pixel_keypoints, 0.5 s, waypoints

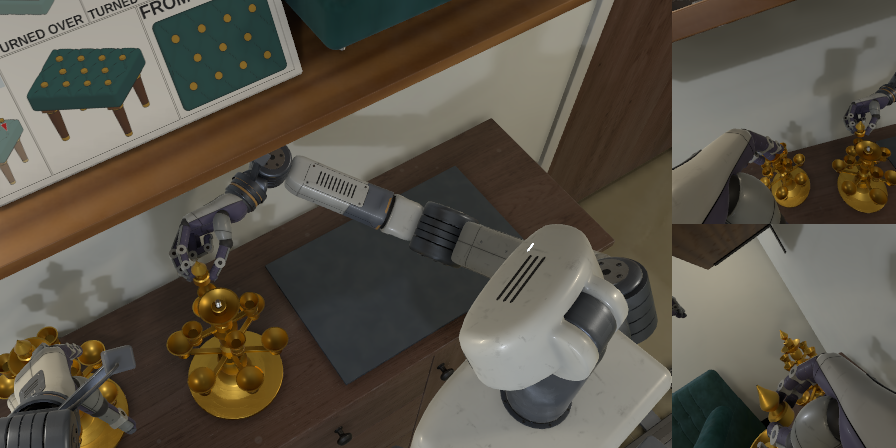R -213 77 1199, 1 96 -29, -99 -3 -12, 19, tips 15 30 124, 23 63 125, 6 66 125, -10 43 56, -22 42 51. L -276 191 872, 24 34 91, 68 61 -41, 96, tips 15 12 123, 21 -106 124, 4 -106 125, -13 -107 122, -28 -104 102. Base. Camera 1351, 1 -56 -83

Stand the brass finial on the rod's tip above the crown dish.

R376476493381584492365583494t500516495i500494499m500489495r500500500l500500500 L200719500 B500500500
